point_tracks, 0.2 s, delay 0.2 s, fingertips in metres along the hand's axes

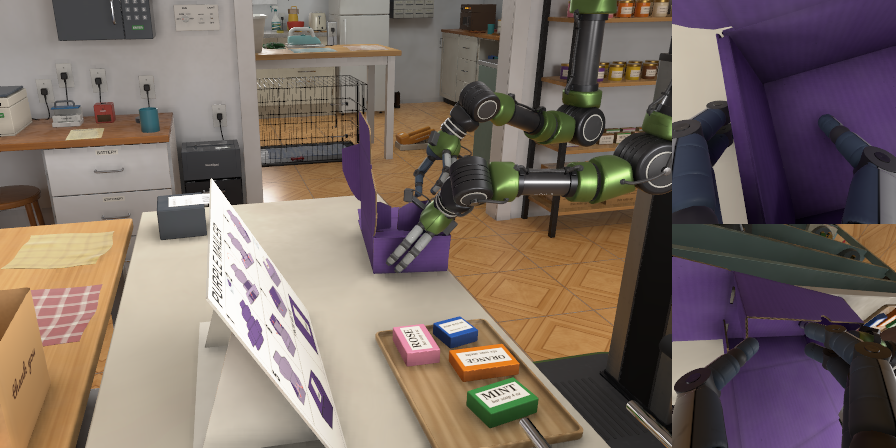R 218 -79 1410, -33 92 -21, 56 1 -83, 46, tips 0 -35 145, 12 29 146, -12 28 147. L 135 69 1267, -61 73 32, 26 -20 94, 70, tips 0 44 146, 12 -42 146, -12 -43 147. Base. Camera 545, -1 -93 -36
0: (443.6, 143.5, 1.435)
1: (418.9, 189.8, 1.437)
2: (438.5, 188.8, 1.383)
3 thumb: (0.000, -0.035, 0.145)
4 index: (0.012, 0.029, 0.146)
5 middle: (-0.012, 0.028, 0.147)
10: (437.1, 214.2, 1.228)
11: (402.5, 250.8, 1.309)
12: (395.7, 261.6, 1.225)
13 thumb: (0.000, 0.044, 0.146)
14 index: (0.012, -0.042, 0.146)
15 middle: (-0.012, -0.043, 0.147)
base: (0.000, 0.000, 0.000)

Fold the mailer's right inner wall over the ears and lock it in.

0: (450.9, 139.1, 1.469)
1: (428.9, 185.7, 1.478)
2: (425.1, 174.4, 1.419)
3 thumb: (0.000, -0.032, 0.146)
4 index: (0.012, 0.031, 0.146)
5 middle: (-0.012, 0.031, 0.147)
10: (436.3, 219.6, 1.235)
11: (402.1, 257.4, 1.312)
12: (395.7, 267.2, 1.227)
13 thumb: (0.000, 0.043, 0.147)
14 index: (0.012, -0.043, 0.146)
